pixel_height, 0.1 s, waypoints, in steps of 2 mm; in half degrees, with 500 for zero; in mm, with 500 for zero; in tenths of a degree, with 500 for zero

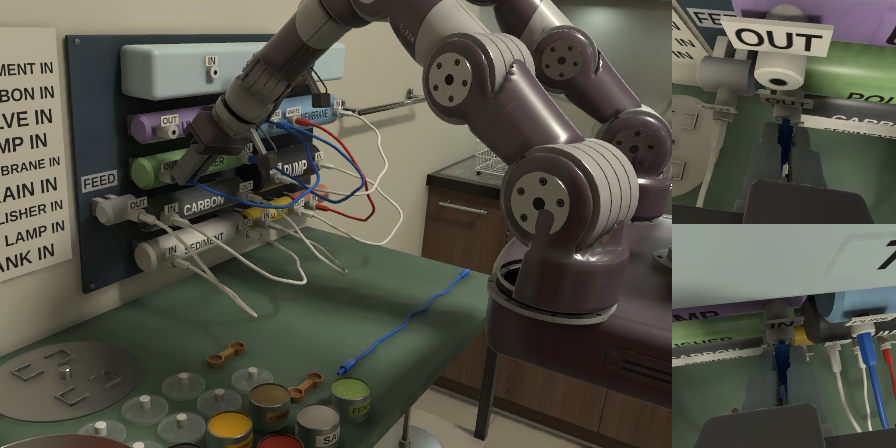R -125 201 1195, -42 77 47, 52 -22 82, 11. L -228 278 1034, -60 76 23, 53 17 83, 11. Base. Camera 1398, 2 32 95, 100 -6 0

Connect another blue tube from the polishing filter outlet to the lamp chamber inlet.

R255113599501499502489 L180171561500500500489 B500500500
